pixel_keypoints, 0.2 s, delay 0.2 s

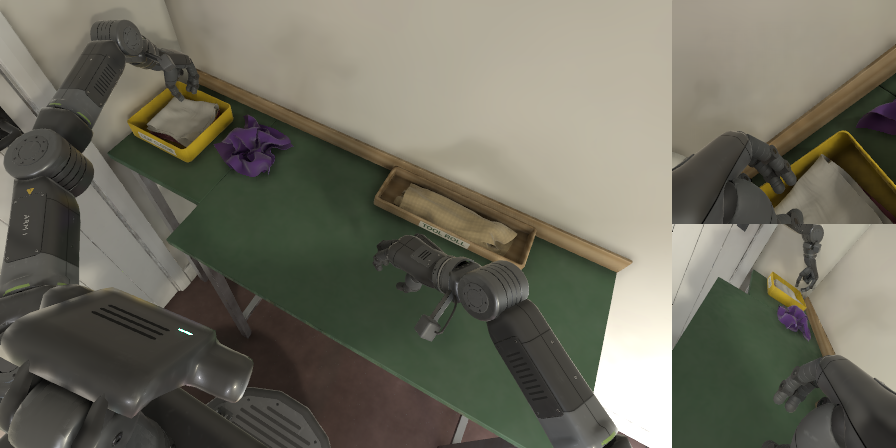R 105 94 730, -17 38 91, -63 -75 19, 36, tips 15 21 125, 24 72 126, 6 72 126, -10 40 66, -21 39 60. L -383 -336 994, -4 53 84, -49 72 -48, 22, tips 15 -28 124, 24 -66 125, 6 -65 125, -10 -41 65, -22 -39 59. Base. Camera 775, 4 -52 -85

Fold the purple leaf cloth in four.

R577544500565591500545556500t499499500i500500500m500500500l499500500 L331226476342298481351287477t500500500i500499500m500500500r500500500l501500499 B500500500
